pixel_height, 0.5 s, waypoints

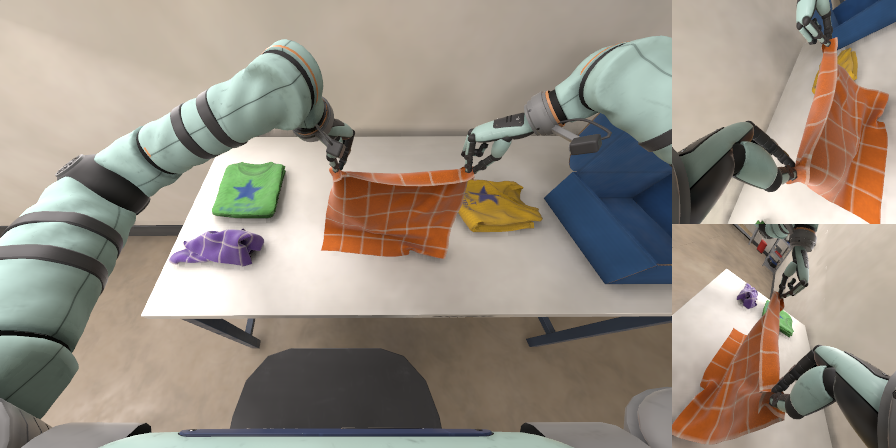R 268 304 352, -1 100 -1, -88 0 47, 0, tips 11 30 104, 15 39 104, 5 38 53. L 5 302 354, -1 100 -1, -59 -1 -80, 0, tips 11 -33 103, 14 -43 104, 5 -38 53. Base. Head 0 48. Camera 565, 0 82 58, 100 0 0

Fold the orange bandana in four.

R451168214501500500500t504518493i503483491m500500500 L337167216501500500500t507468481i507528481m500500500 B500501500
